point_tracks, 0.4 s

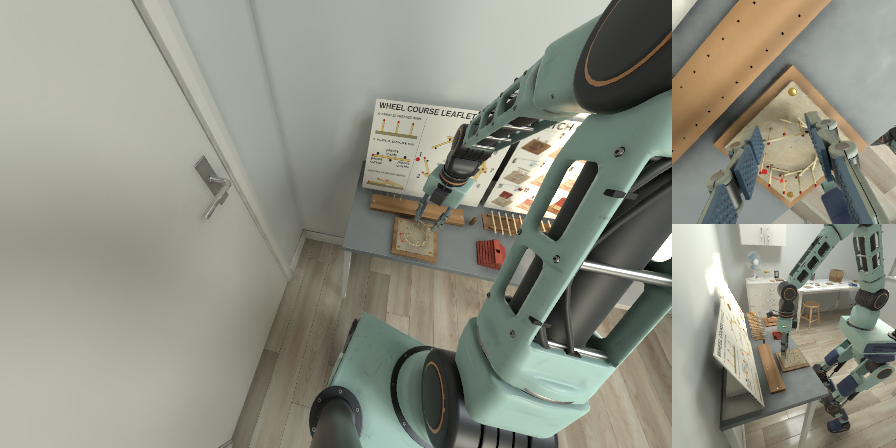R 283 -13 693, 1 55 84, 74 56 -38, 46. Camera 649, 0 -54 -84
0: (441.8, 193.4, 0.592)
1: (417.3, 213.1, 0.705)
2: (436.3, 225.0, 0.680)

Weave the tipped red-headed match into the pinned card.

0: (438.6, 198.7, 0.610)
1: (415.9, 217.5, 0.722)
2: (433.0, 228.3, 0.699)
